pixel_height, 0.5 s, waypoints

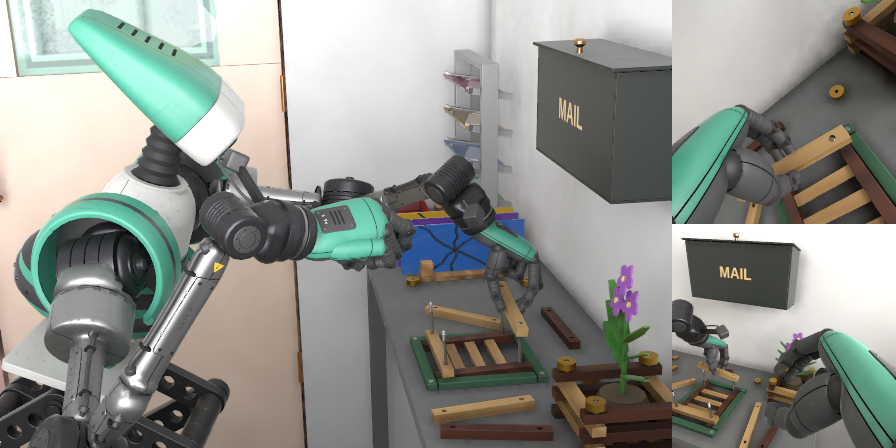R 32 351 1018, 31 71 63, 90 -42 4, 32, tips 15 23 124, 24 70 125, 6 70 125, -10 40 66, -21 39 60. L 251 543 1308, -6 100 0, -100 -6 -5, 14, tips 16 -33 124, 24 -62 125, 6 -62 125, -10 -43 56, -22 -42 51. Base. Camera 641, -1 29 96, 100 4 0

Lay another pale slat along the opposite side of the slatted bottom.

R374252290500500500499t500500500i500499500m500500500l500500500 L511305092501500495486t500492498i499505498m500503499r500500500l500500500
